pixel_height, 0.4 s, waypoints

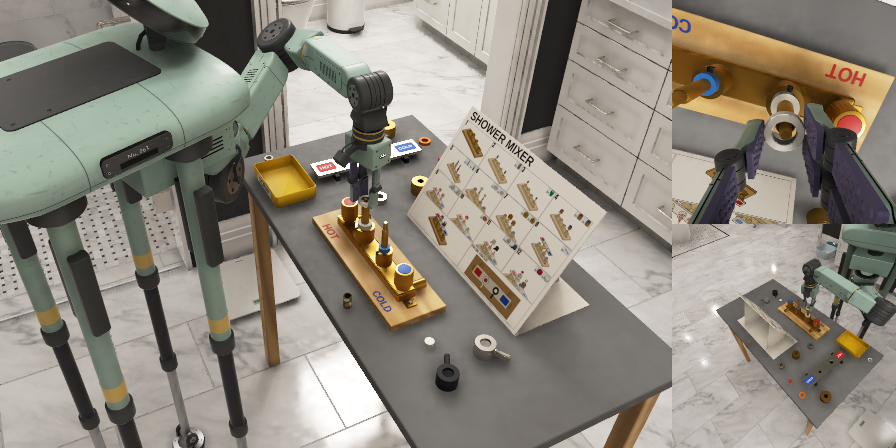R 64 863 1128, 0 100 0, -67 0 75, 30. Base. Camera 1022, 0 64 77, 100 0 0

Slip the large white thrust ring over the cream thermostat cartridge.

R365195156500500500496
